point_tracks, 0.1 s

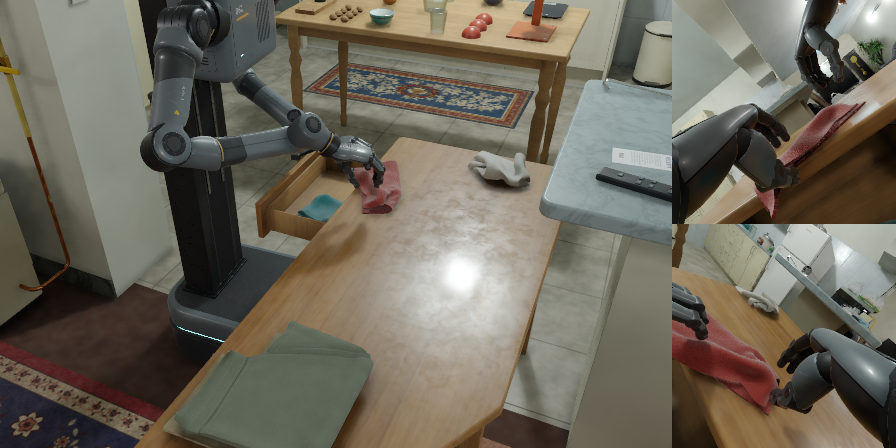R 78 -115 1662, 26 78 57, 96 -24 -11, 34, tips 16 22 124, 26 72 125, 6 73 125, -15 73 121. L 74 -158 1827, 65 76 7, -58 42 70, 42, tips 17 -18 123, 26 -76 124, 6 -77 124, -15 -74 121. Base. Camera 1657, -1 -82 -57
0: (353.3, 140.3, 1.594)
1: (354.7, 181.9, 1.665)
2: (374.7, 176.7, 1.659)
3: (0.016, 0.022, 0.124)
4: (0.026, 0.072, 0.125)
5: (0.006, 0.073, 0.125)
6: (-0.015, 0.073, 0.121)
10: (333.7, 136.5, 1.819)
11: (354.2, 173.6, 1.849)
12: (367.1, 163.3, 1.806)
13: (0.017, -0.018, 0.123)
14: (0.026, -0.076, 0.124)
15: (0.006, -0.077, 0.124)
16: (-0.015, -0.074, 0.121)
base: (0.000, 0.000, 0.000)

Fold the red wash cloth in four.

0: (353.3, 140.3, 1.594)
1: (354.6, 181.9, 1.665)
2: (374.7, 176.7, 1.659)
3: (0.016, 0.021, 0.124)
10: (334.0, 134.5, 1.824)
11: (354.3, 171.5, 1.853)
12: (366.3, 162.1, 1.812)
13: (0.017, -0.024, 0.123)
14: (0.026, -0.072, 0.124)
15: (0.006, -0.074, 0.125)
16: (-0.015, -0.072, 0.121)
